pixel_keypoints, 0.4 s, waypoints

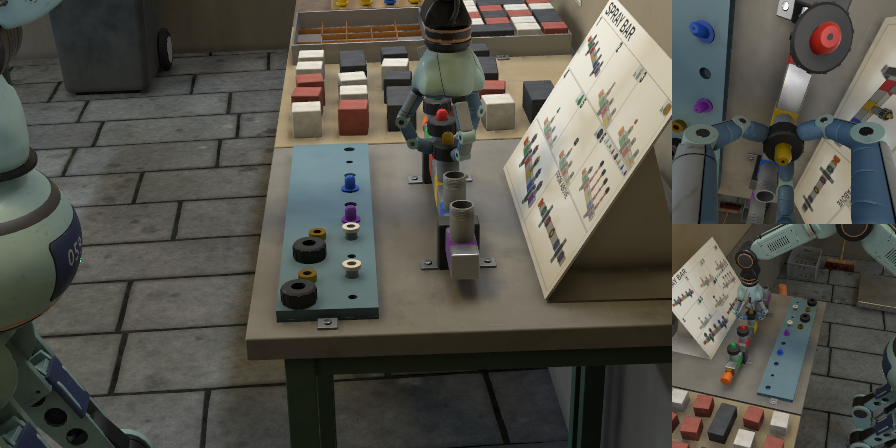R 152 -95 1520, 4 91 41, 97 7 -24, 36, tips 0 -26 132, 23 10 131, -21 16 132. Base. Camera 647, -4 -91 -41

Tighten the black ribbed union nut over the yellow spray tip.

R610268499595393499625397499t500512493i481499491m513486490 B500500500
